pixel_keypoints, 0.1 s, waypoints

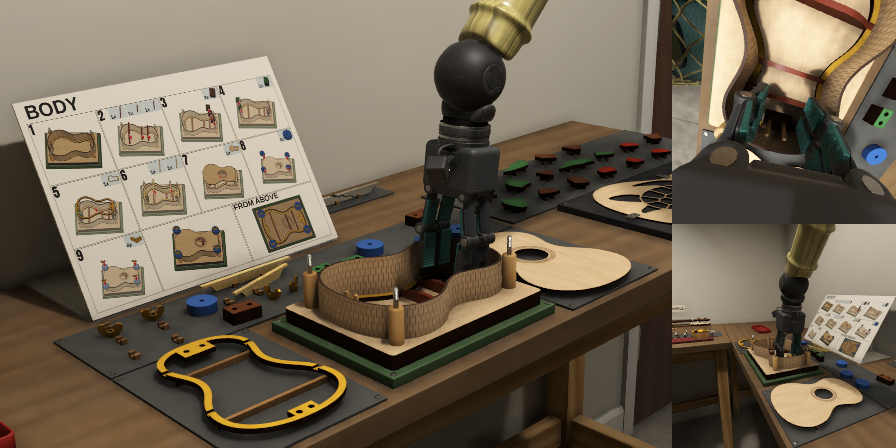R 148 43 1351, -7 97 24, -67 -22 70, 49. Base. Camera 1437, -4 -94 -33

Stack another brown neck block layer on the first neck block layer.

R588356481609506483559492479 B500500500
